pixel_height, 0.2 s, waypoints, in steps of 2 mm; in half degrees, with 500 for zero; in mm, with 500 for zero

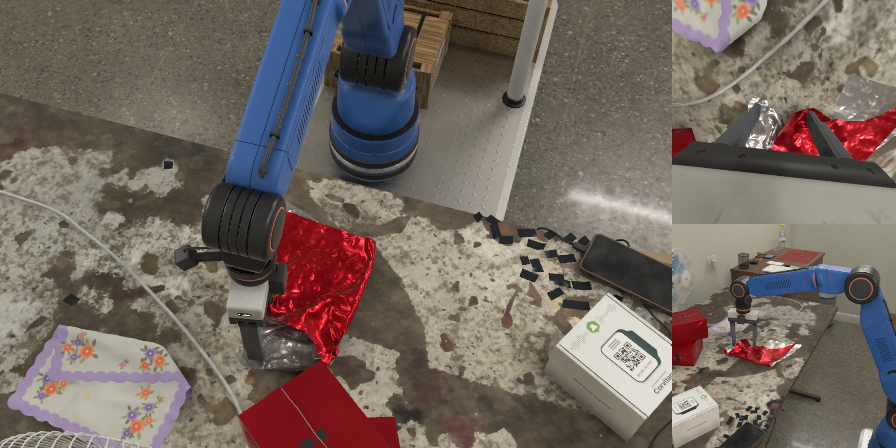R -114 1161 599, 0 100 0, 10 0 99, 86. Camera 1914, 0 83 56, 100 0 0

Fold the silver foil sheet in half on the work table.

R260324374500500500499
